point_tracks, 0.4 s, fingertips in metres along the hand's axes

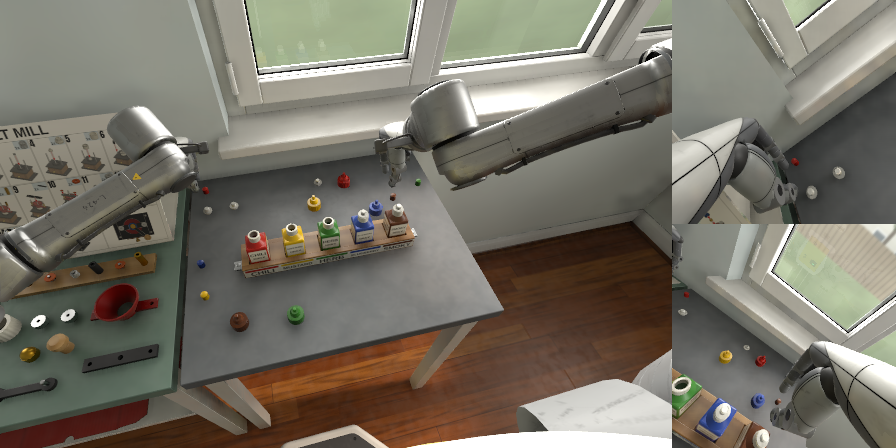R 110 -103 681, 0 63 78, -22 -76 61, 12, tips 15 30 134, 17 71 135, 7 47 80, -11 44 71. L -329 -102 772, 0 63 78, 22 76 -61, 11, tips 15 -31 134, 16 -70 135, 7 -47 80, -11 -44 71. Base. Head -13 51. Camera 657, 0 -63 -78
0: (396.4, 122.8, 0.588)
1: (390.7, 178.4, 0.671)
2: (385.6, 167.9, 0.691)
3 thumb: (0.015, 0.030, 0.134)
4 index: (0.017, 0.071, 0.135)
5 middle: (0.007, 0.047, 0.080)
6 ring: (-0.011, 0.044, 0.071)
10: (175.0, 136.8, 0.679)
11: (194.0, 184.2, 0.762)
12: (194.5, 175.1, 0.782)
13 thumb: (0.015, -0.031, 0.134)
14 index: (0.016, -0.070, 0.135)
15 middle: (0.007, -0.047, 0.080)
16 ring: (-0.011, -0.044, 0.071)
base: (0.000, 0.000, 0.000)
head: (-0.229, 0.890)

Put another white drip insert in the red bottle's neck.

0: (396.3, 122.9, 0.588)
1: (390.7, 178.4, 0.672)
2: (385.7, 168.0, 0.692)
3 thumb: (0.016, 0.030, 0.134)
5 middle: (0.007, 0.048, 0.079)
10: (185.7, 161.5, 0.729)
11: (202.6, 203.2, 0.813)
12: (202.9, 194.2, 0.832)
14 index: (0.016, -0.070, 0.136)
16 ring: (-0.011, -0.043, 0.071)
